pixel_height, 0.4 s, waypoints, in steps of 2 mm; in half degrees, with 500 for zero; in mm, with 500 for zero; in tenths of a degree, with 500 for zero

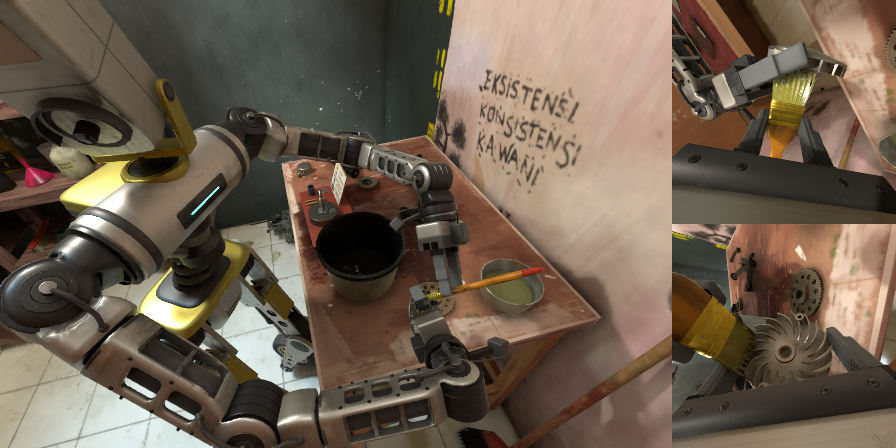R 134 575 318, 2 55 84, 35 78 -52, 106. L 172 492 329, 9 65 -76, 63 55 54, 40. Base. Camera 1474, -6 69 72, 100 9 0

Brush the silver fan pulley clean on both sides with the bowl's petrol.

R426315449500500500490 L455283484500500501490 B500500500
